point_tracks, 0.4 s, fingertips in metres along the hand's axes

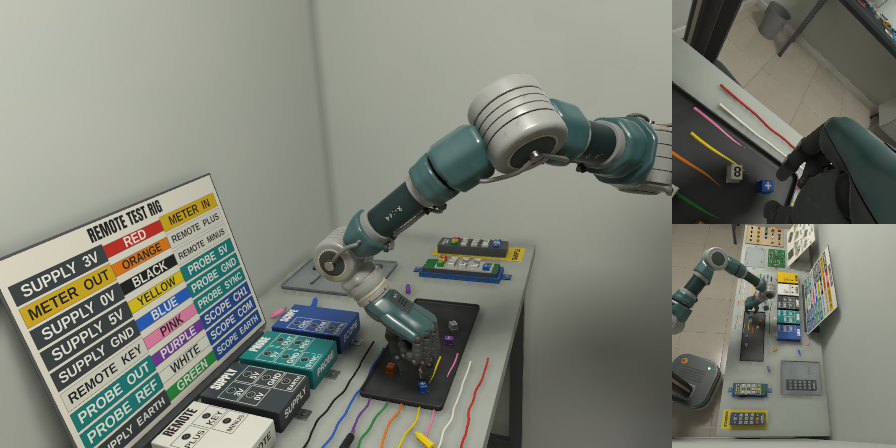R 128 229 881, 9 94 33, 93 4 -37, 10, tips 15 29 124, 15 65 126, 7 43 74, -9 40 66, -21 40 59. Base. Camera 561, -10 -94 -32
0: (410.3, 297.5, 0.842)
1: (404.4, 362.4, 0.887)
2: (422.7, 364.9, 0.876)
3 thumb: (0.015, 0.029, 0.124)
4 index: (0.015, 0.065, 0.126)
5 middle: (0.007, 0.043, 0.074)
6 ring: (-0.009, 0.040, 0.066)
7 little: (-0.021, 0.040, 0.059)
base: (0.000, 0.000, 0.000)

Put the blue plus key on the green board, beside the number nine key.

0: (410.0, 299.2, 0.843)
1: (404.1, 366.4, 0.882)
2: (422.5, 364.4, 0.882)
4 index: (0.015, 0.065, 0.125)
6 ring: (-0.010, 0.040, 0.066)
